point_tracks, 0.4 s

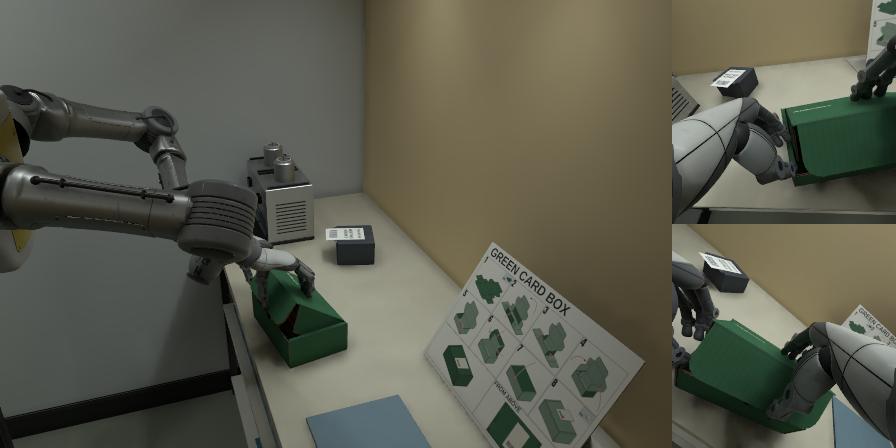R -117 162 1282, 11 87 47, 90 -29 32, 83, tips 11 2 135, 25 101 137, 7 101 135, -12 99 131. L -181 146 1407, 20 98 5, -79 19 -58, 32, tips 15 -26 134, 25 -74 135, 7 -75 135, -12 -76 132. Base. Camera 1651, -1 -90 -43
0: (275.0, 249.1, 1.225)
1: (262.4, 301.5, 1.265)
2: (304.4, 286.6, 1.298)
3: (0.011, 0.002, 0.135)
4: (0.025, 0.101, 0.137)
5: (0.007, 0.101, 0.135)
6: (-0.012, 0.099, 0.131)
10: (252.5, 234.4, 1.401)
11: (253.6, 283.8, 1.392)
12: (271.6, 278.6, 1.422)
13: (0.015, -0.026, 0.134)
14: (0.025, -0.074, 0.135)
15: (0.007, -0.075, 0.135)
16: (-0.012, -0.076, 0.132)
base: (0.000, 0.000, 0.000)

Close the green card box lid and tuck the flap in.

0: (270.5, 252.4, 1.223)
1: (264.1, 304.1, 1.270)
2: (303.5, 286.6, 1.296)
3: (0.009, 0.004, 0.135)
4: (0.025, 0.099, 0.136)
5: (0.007, 0.100, 0.135)
6: (-0.012, 0.098, 0.131)
10: (252.4, 238.5, 1.405)
11: (252.2, 288.0, 1.395)
12: (270.9, 282.8, 1.426)
14: (0.026, -0.077, 0.135)
